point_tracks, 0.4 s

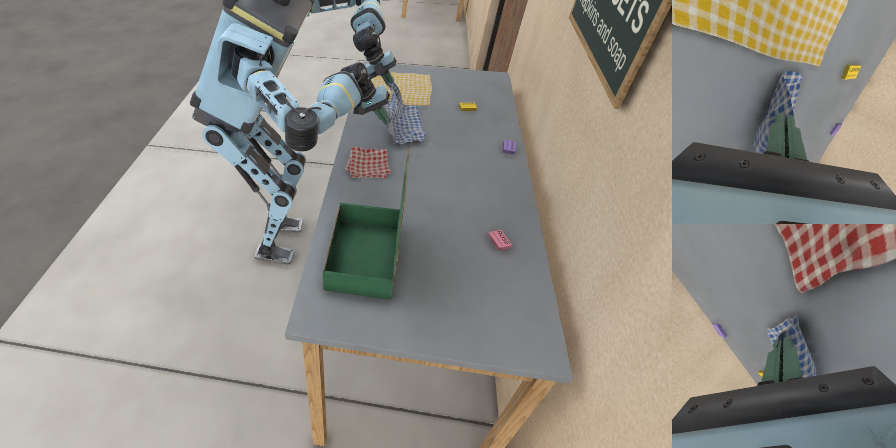R 178 -366 1567, 58 55 60, -80 23 56, 2. L 221 -536 1732, 55 68 49, 82 -32 -47, 2. Base. Camera 973, 0 -70 -71
0: (367.3, 94.3, 1.495)
1: (388.2, 117.9, 1.561)
2: (382.9, 120.1, 1.573)
10: (376.4, 58.8, 1.673)
11: (394.3, 84.1, 1.726)
12: (389.3, 86.7, 1.737)
base: (0.000, 0.000, 0.000)

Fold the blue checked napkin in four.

0: (355.8, 102.7, 1.527)
1: (376.9, 125.8, 1.591)
2: (372.2, 127.9, 1.602)
10: (365.7, 67.5, 1.703)
11: (384.3, 91.5, 1.755)
12: (378.7, 94.5, 1.767)
